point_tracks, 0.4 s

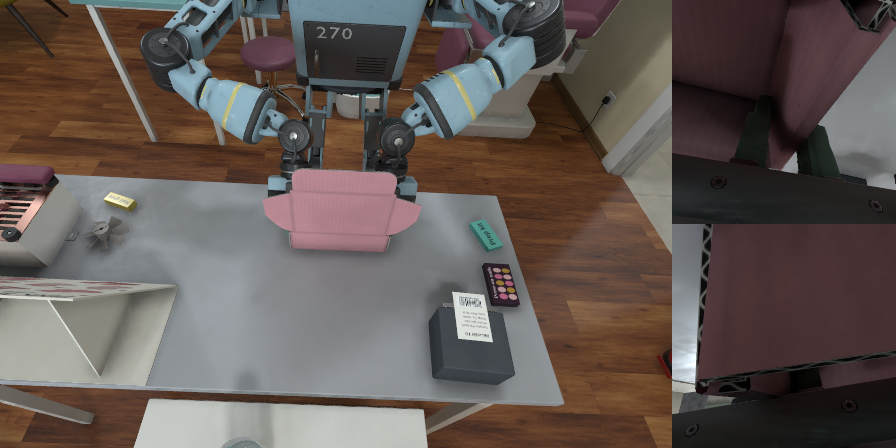R -98 15 796, -7 97 23, 100 6 5, 9. L 107 13 789, -5 90 44, 100 3 5, 20. Base. Camera 693, 4 -60 -80
0: (294.1, 176.7, 0.768)
1: (285.5, 229.1, 0.795)
2: (298.5, 229.8, 0.796)
10: (388.8, 177.9, 0.737)
11: (391.3, 229.0, 0.790)
12: (373.6, 228.4, 0.788)
base: (0.000, 0.000, 0.000)

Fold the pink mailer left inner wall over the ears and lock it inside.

0: (295.8, 177.7, 0.774)
1: (287.9, 230.1, 0.796)
2: (296.7, 230.7, 0.798)
10: (390.7, 178.3, 0.737)
11: (391.2, 229.0, 0.790)
12: (378.6, 228.7, 0.789)
